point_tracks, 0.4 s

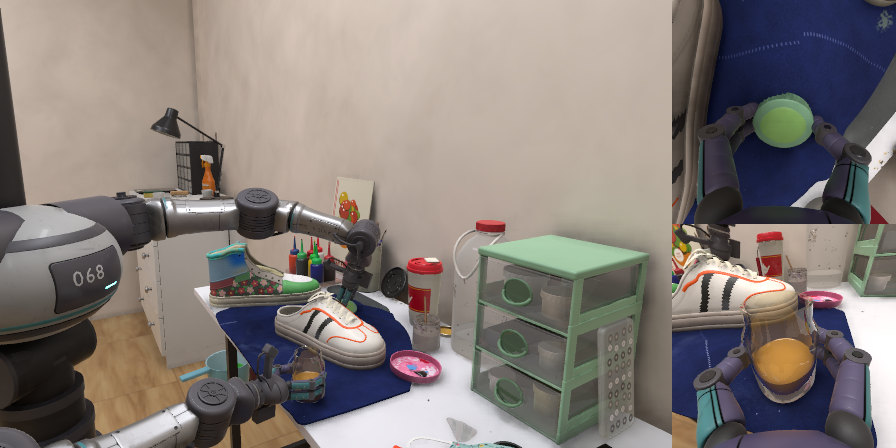R -42 232 662, 70 -3 72, 71 13 -69, 43, tips 0 -29 95, 8 25 97, -8 26 97. L 20 178 934, -21 87 45, 44 -33 84, 39, tips 0 26 95, 8 -24 97, -8 -26 96. Camera 388, 0 -98 -18
0: (241.7, 398.0, 0.576)
1: (294.7, 365.7, 0.683)
2: (322.2, 381.0, 0.640)
3: (0.000, -0.029, 0.095)
4: (0.008, 0.025, 0.097)
5: (-0.008, 0.026, 0.097)
10: (356.8, 258.6, 0.880)
11: (349.8, 298.0, 0.959)
12: (338.4, 311.3, 0.909)
13: (0.000, 0.026, 0.095)
14: (0.008, -0.024, 0.097)
15: (-0.008, -0.026, 0.096)

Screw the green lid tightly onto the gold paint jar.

0: (241.6, 397.8, 0.576)
1: (297.7, 367.3, 0.678)
2: (318.7, 378.9, 0.645)
3: (0.000, 0.010, 0.077)
4: (0.008, -0.008, 0.083)
5: (-0.008, -0.006, 0.084)
10: (343.6, 247.2, 0.908)
11: (348.2, 296.8, 0.953)
12: (340.0, 304.2, 0.913)
13: (0.000, -0.011, 0.076)
14: (0.008, 0.007, 0.084)
15: (-0.008, 0.007, 0.084)
